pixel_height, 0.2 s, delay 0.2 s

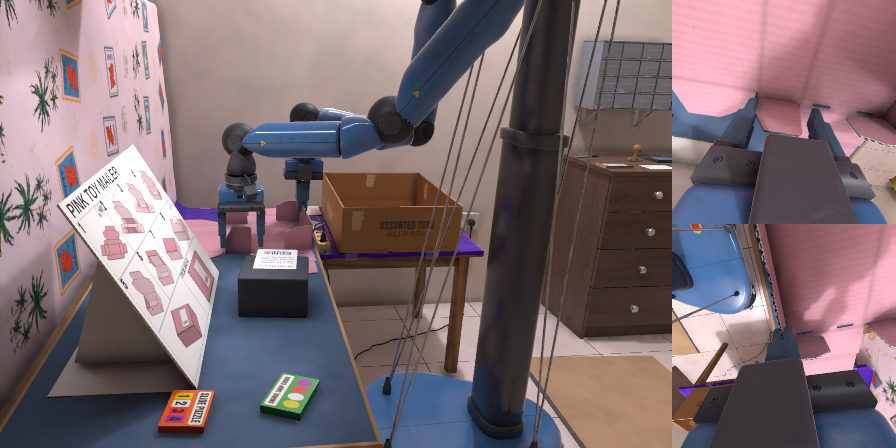R -74 400 1401, -2 100 -1, -98 -2 -18, 2. L -195 425 1189, 0 100 0, 98 0 19, 71. Base. Camera 467, 1 30 95, 100 -3 0

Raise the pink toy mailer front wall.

R301210052501502498498 L248235053500500500499 B500500500
